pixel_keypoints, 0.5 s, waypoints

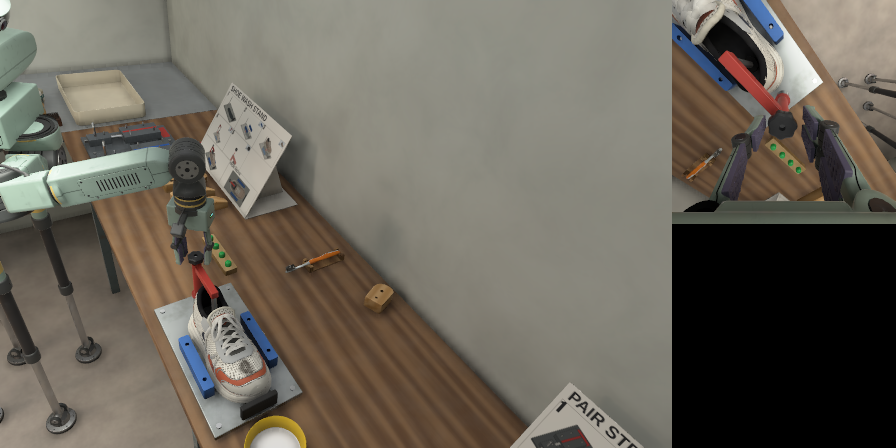R -319 69 1047, -13 78 61, -99 -17 1, 47. Base. Camera 916, 13 -78 -61

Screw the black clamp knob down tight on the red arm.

R356481501370533523347555478 B500500500
